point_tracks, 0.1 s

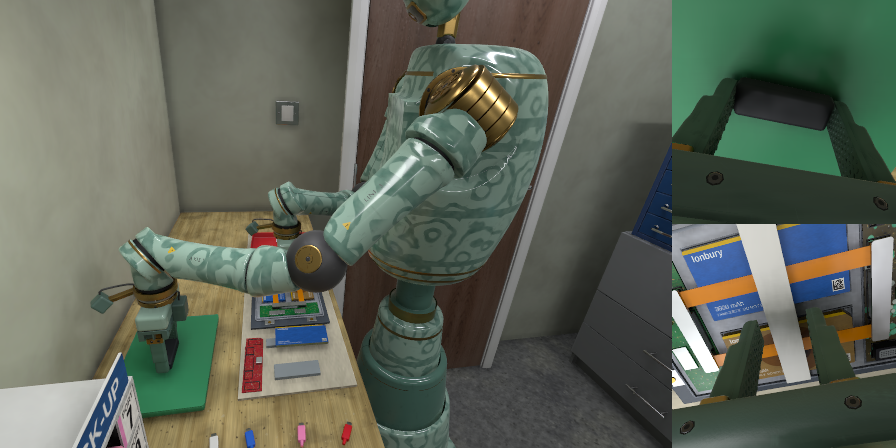R -128 137 909, -5 91 40, -19 -40 89, 34. L -323 242 671, -6 91 40, -20 -40 89, 69. Base. Camera 549, 6 -91 -40
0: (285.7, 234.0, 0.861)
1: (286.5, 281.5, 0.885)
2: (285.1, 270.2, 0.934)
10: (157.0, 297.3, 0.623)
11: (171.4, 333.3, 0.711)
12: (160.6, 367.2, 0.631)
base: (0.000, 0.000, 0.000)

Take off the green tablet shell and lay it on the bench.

0: (286.0, 233.7, 0.861)
1: (286.8, 281.2, 0.885)
2: (285.4, 269.9, 0.934)
10: (155.8, 298.6, 0.621)
11: (169.5, 336.2, 0.705)
12: (159.5, 367.1, 0.633)
